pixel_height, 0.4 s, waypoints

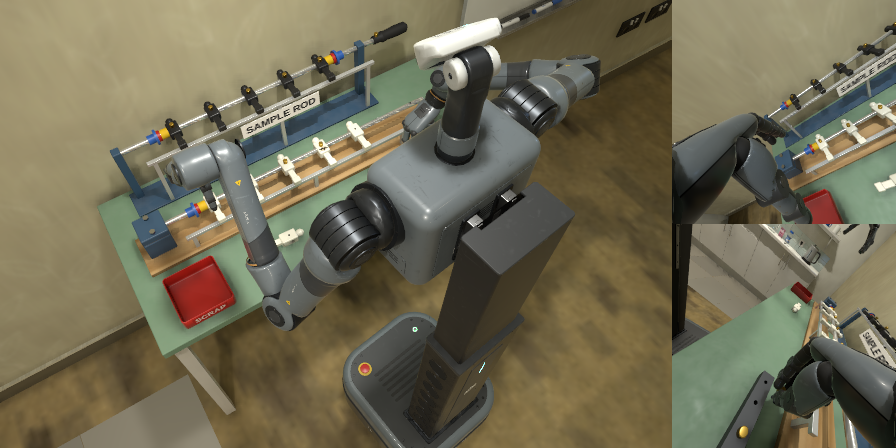R 186 1302 1090, -1 100 0, -86 -1 -51, 2, tips 16 35 123, 24 52 124, 6 55 125, -14 43 56. L -353 1019 741, 0 100 0, 61 0 -79, 96, tips 17 13 122, 29 -106 123, 6 -107 125, -18 -107 121. Base. Camera 1390, -4 85 53, 100 4 0

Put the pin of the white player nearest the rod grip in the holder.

R423147075500500499498t501513496i500494498m500491496r500500500 L198187372500500500500
